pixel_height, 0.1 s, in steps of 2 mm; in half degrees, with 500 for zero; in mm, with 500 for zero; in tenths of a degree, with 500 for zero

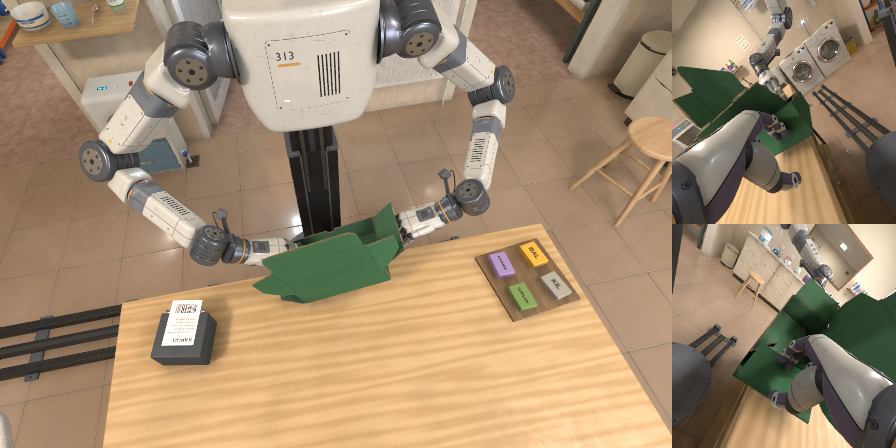R -166 879 484, 26 97 5, 95 -26 20, 43, tips 15 18 125, 24 79 126, 6 75 126, -10 40 66, -22 39 60. L 132 865 543, -37 92 -8, 90 38 19, 59, tips 15 -10 125, 24 -84 125, 6 -86 125, -10 -41 66, -21 -39 60. Base. Camera 1762, -3 82 56, 100 4 0

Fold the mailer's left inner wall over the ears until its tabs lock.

R285262436500500504501t500500500i500496500m501505501r500500500l500501500 L398236445501499499504t500500500i500500500m500494501r500500500l500500500 B500500500
